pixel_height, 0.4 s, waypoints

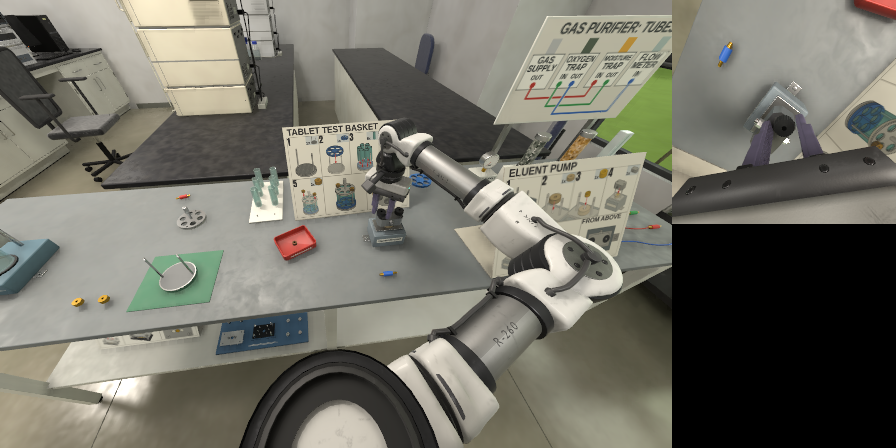R 133 442 479, 0 100 0, -86 0 52, 33. Base. Camera 557, 0 72 70, 100 0 0

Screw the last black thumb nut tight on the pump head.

R381211115500425500467 B500500500
